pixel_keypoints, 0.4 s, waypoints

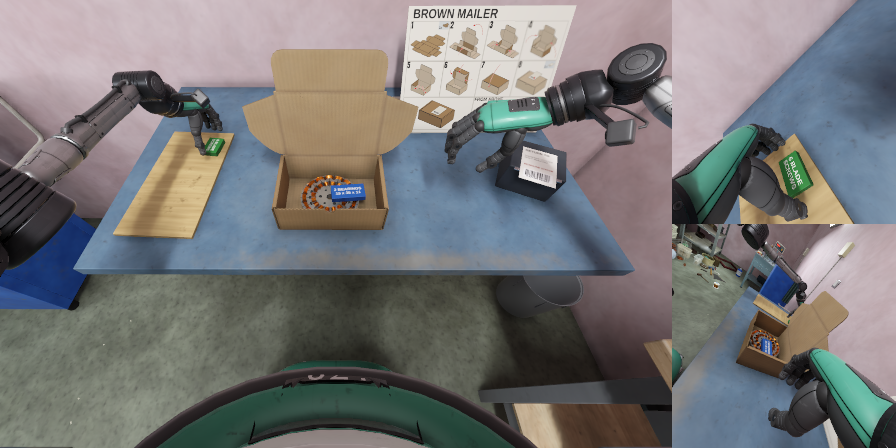R 250 -119 503, -20 51 84, -94 -34 -1, 42, tips 14 18 124, 21 76 125, 4 75 125, -13 76 121, -27 77 109. L -339 -232 715, -1 56 83, -14 82 -56, 86, tips 15 4 125, 21 -97 125, 4 -97 125, -13 -97 122, -28 -98 106. Base. Head 0 52. Camera 1335, 0 -55 -83

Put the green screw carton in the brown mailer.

R678322500646414500614396500t500500500i500500500m500500500r500500500l500500500 L359321533370402527386362531t500500500i500500500m500499500r500500500l500500500 B500500500
